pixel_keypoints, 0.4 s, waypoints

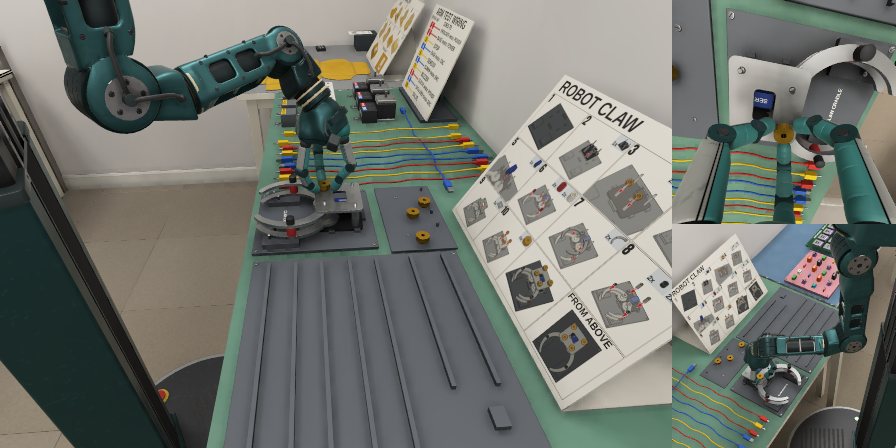R -23 -80 763, 1 82 58, -96 -16 24, 26, tips 0 -21 152, 18 11 151, -19 11 152. Base. Camera 446, -2 -81 -58

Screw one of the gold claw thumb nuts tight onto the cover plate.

R485348500497433517478440485t500503500i498499501m502499501 B500500500
